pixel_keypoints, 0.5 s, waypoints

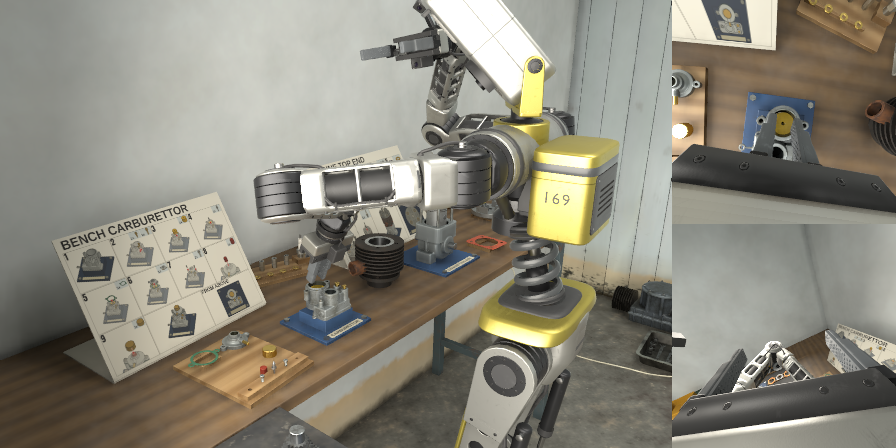R 97 -340 1170, -79 28 -54, -58 -10 81, 110. L -44 115 1351, -25 77 58, 74 -24 63, 21. Base. Camera 1482, -2 -95 -33

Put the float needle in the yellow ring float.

R591230500 L471551367457620362450632355 B500500500
